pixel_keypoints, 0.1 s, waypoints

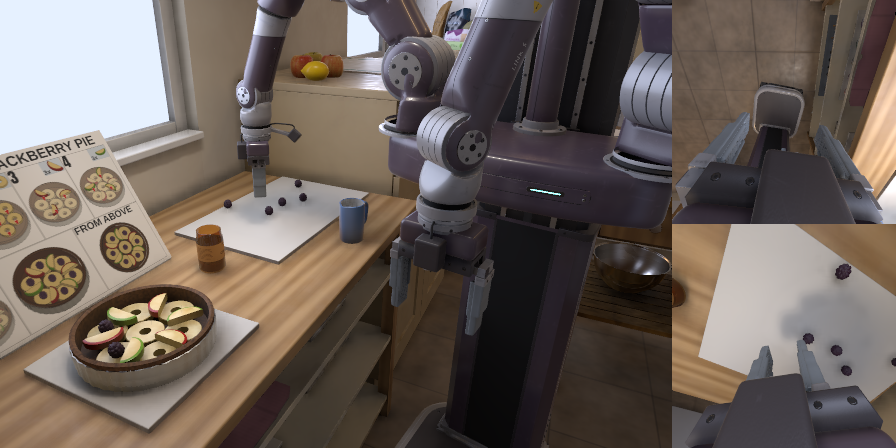R -183 -85 1149, -2 91 41, -18 -40 90, 37. L 130 109 624, 0 91 42, -81 -25 53, 94. Base. Camera 502, 0 -91 -42

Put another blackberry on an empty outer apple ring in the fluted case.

R425379522427456523427444522 L606498500 B500500501
